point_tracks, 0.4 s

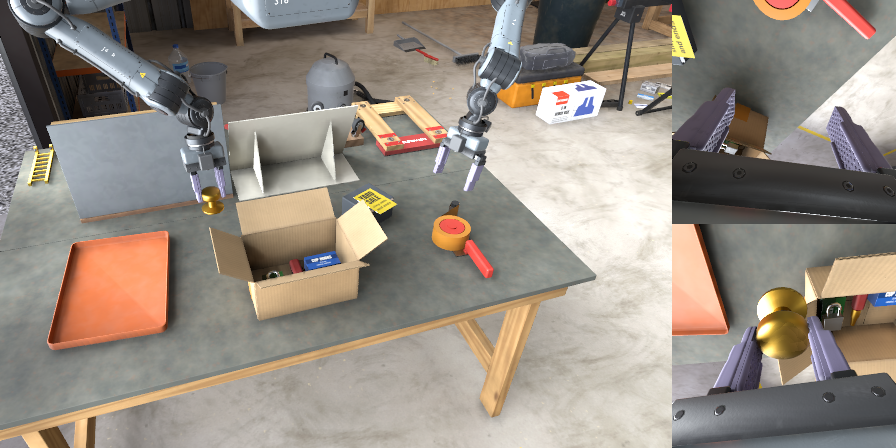R -312 -75 1295, 7 89 45, 92 -24 32, 47. L 305 -122 1347, -22 86 47, 62 49 -61, 94. Base. Camera 999, 1 -79 -62
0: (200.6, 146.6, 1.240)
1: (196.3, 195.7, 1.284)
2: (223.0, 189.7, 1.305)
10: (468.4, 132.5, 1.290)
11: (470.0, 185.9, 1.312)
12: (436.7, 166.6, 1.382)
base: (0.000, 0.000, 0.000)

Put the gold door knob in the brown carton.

0: (241.9, 161.8, 1.234)
1: (240.1, 209.4, 1.282)
2: (257.8, 205.6, 1.295)
10: (468.7, 132.5, 1.290)
11: (470.2, 185.9, 1.311)
12: (436.8, 166.6, 1.381)
